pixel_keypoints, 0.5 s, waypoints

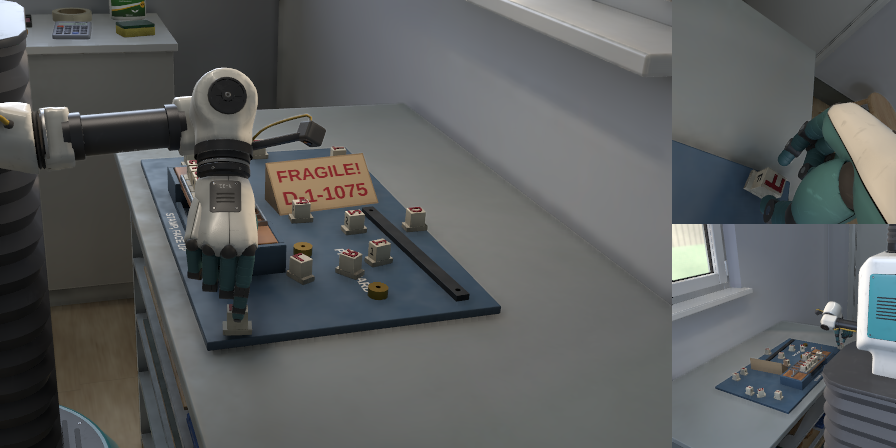R -111 85 1008, -5 91 41, 11 42 -90, 17, tips 15 25 125, 15 71 125, 6 43 74, -10 40 66, -21 39 59. Base. Camera 548, 5 -91 -41

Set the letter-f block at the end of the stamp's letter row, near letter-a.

R401481505401616499402633510t500508500i500493500m500500499l500500499 B500500500
